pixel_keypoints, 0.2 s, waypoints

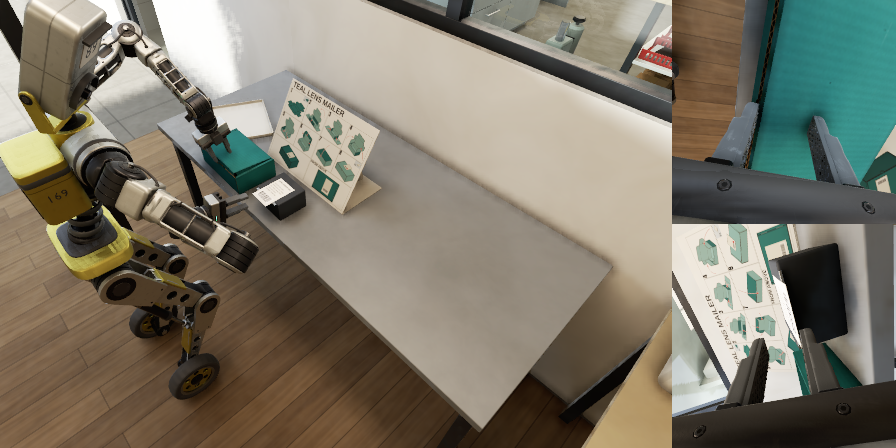R -286 -69 1293, 75 -36 56, -16 72 67, 30. L -397 -243 1450, 13 57 81, 74 -60 31, 46. Base. Camera 1791, 0 -67 -74

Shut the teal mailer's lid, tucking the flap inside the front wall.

R373487499407457500408476499 L377355508393392505380402503 B500500500
